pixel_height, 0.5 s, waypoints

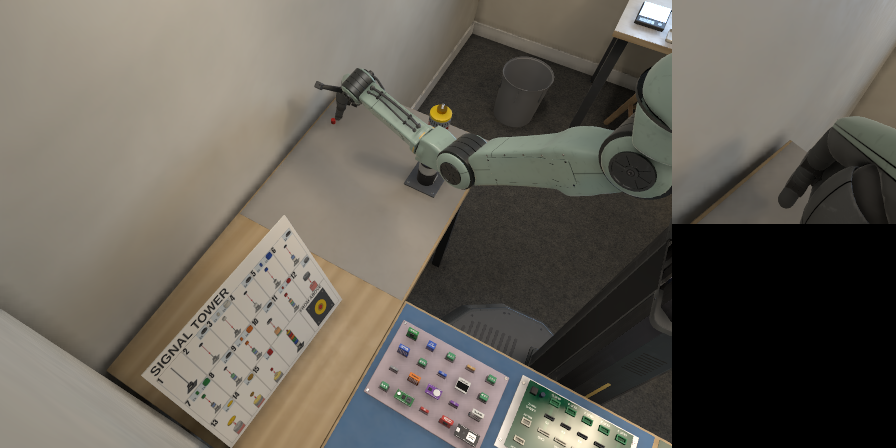R 0 1110 1093, -25 97 6, 24 0 97, 22, tips 19 28 148, 20 85 150, 8 52 89, -13 49 80. Base. Camera 1178, -1 85 52, 100 1 0

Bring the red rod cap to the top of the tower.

R336115035500500500494t500505500i501496500m501500500r500500500 B500500500
